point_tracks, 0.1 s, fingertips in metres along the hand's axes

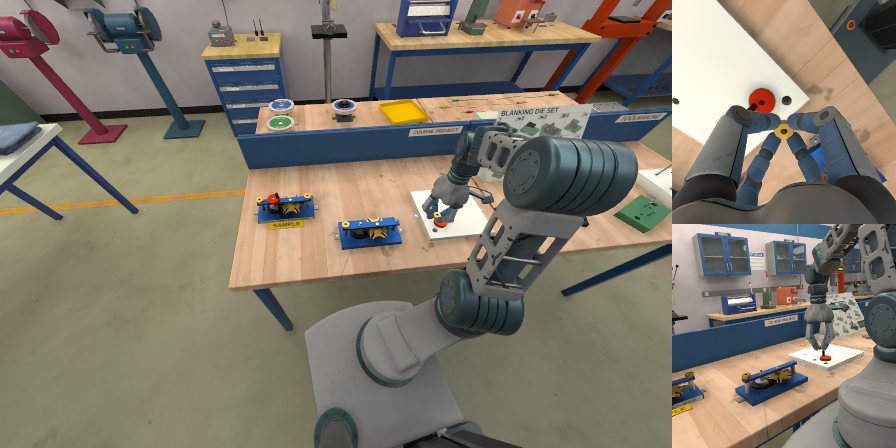R 345 -34 762, 1 60 80, -99 9 -6, 20, tips 0 -20 156, 19 0 157, 0 19 157, -19 0 157. Base. Camera 683, 0 -60 -80
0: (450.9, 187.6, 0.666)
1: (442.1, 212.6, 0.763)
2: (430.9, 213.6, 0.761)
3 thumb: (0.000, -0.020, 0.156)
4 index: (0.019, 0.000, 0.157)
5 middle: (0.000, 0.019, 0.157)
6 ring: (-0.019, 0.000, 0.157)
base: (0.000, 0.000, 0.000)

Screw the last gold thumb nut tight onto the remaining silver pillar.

0: (438.7, 187.3, 0.661)
1: (428.4, 211.7, 0.761)
2: (422.7, 214.3, 0.754)
3 thumb: (0.000, -0.007, 0.150)
4 index: (-0.001, 0.000, 0.145)
5 middle: (0.000, -0.002, 0.145)
6 ring: (0.001, 0.000, 0.145)
